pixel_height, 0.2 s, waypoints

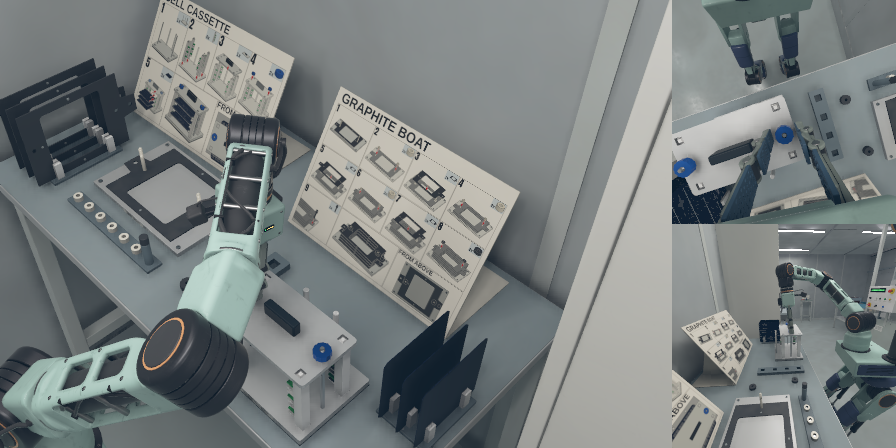R -137 947 823, -11 99 -4, -66 -4 75, 40. Base. Camera 1135, 1 70 71, 100 -1 0

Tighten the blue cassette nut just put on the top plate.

R244279188504489492500 B500500500
